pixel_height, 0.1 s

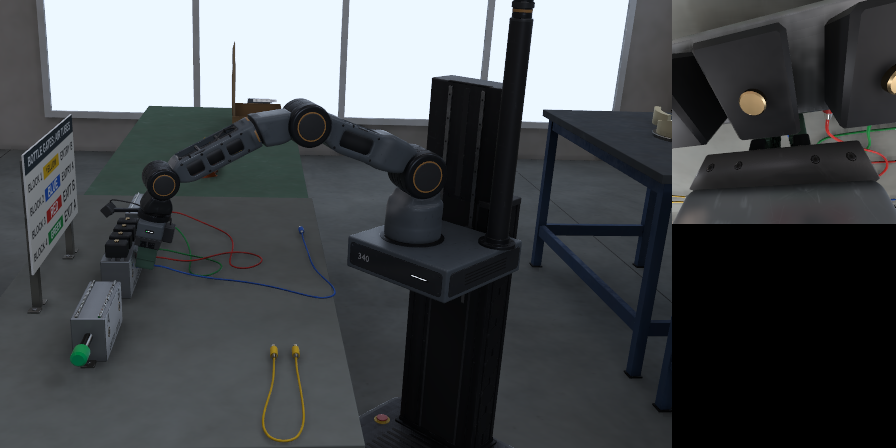R -390 646 1625, -20 98 -1, -9 0 100, 13. Base. Camera 699, 1 32 95, 100 -4 0

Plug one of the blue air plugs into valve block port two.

R146259054500500500517 B500500500
